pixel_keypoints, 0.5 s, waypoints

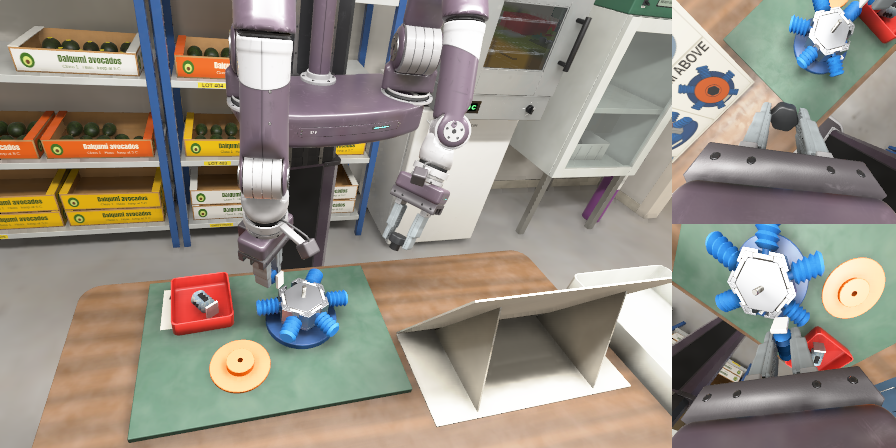R -123 90 736, -9 71 70, -44 60 -67, 21. L 124 28 803, -38 89 25, -76 -45 46, 36. Base. Camera 656, 12 -79 -60

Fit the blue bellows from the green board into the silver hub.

R445500558452558546443566571 L588436499557515489565522509 B500500500
